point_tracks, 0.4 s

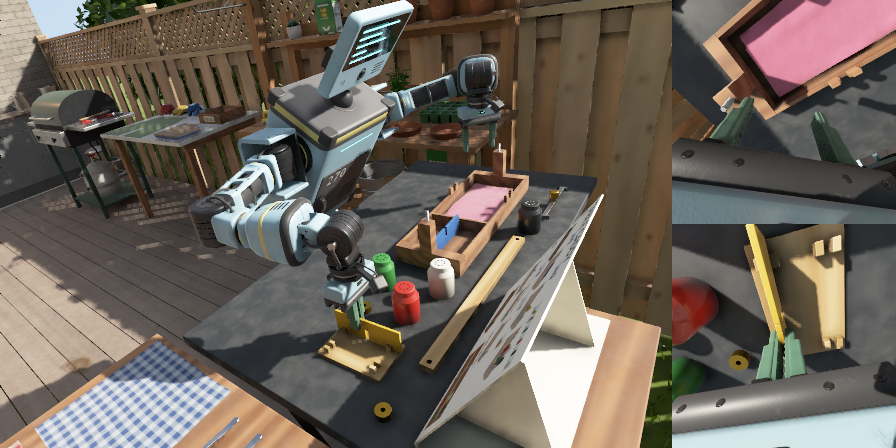R 44 200 854, 17 87 46, -59 46 -66, 5. L 436 -241 1273, 17 87 47, -98 20 -1, 70. Base. Camera 1425, -17 -87 -47
0: (347.4, 272.6, 0.799)
1: (359.7, 316.9, 0.862)
2: (352.9, 324.3, 0.846)
10: (477.6, 104.8, 1.216)
11: (463.6, 147.0, 1.273)
12: (492.3, 141.2, 1.274)
base: (0.000, 0.000, 0.000)

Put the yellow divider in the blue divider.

0: (346.3, 267.5, 0.793)
1: (358.2, 313.1, 0.855)
2: (352.7, 319.1, 0.842)
